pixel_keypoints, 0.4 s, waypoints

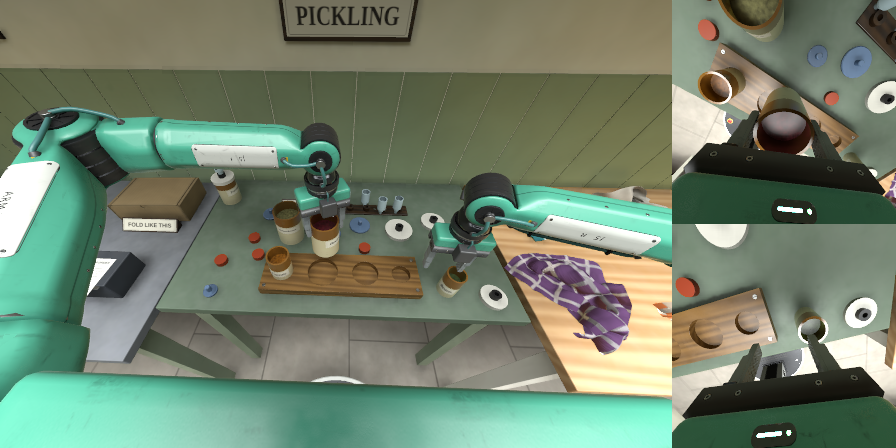R 258 96 538, 0 66 75, 99 10 -8, 69. L -28 7 554, 0 67 74, 93 -27 24, 71. Base. Camera 591, 0 -67 -74

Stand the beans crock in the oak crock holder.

R649520515606559520645571505 L522479507535537468504522545 B500500500
